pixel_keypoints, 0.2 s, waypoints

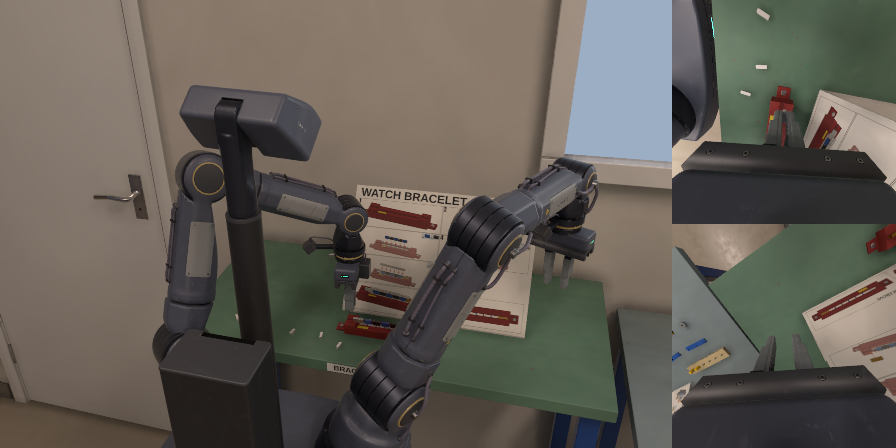R 445 112 1271, 3 88 47, -76 -29 59, 23. L 32 177 1412, 3 88 47, 20 -47 86, 5. Base. Camera 887, -3 -88 -47

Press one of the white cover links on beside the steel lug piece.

R725503500 L523553495524618492522625497
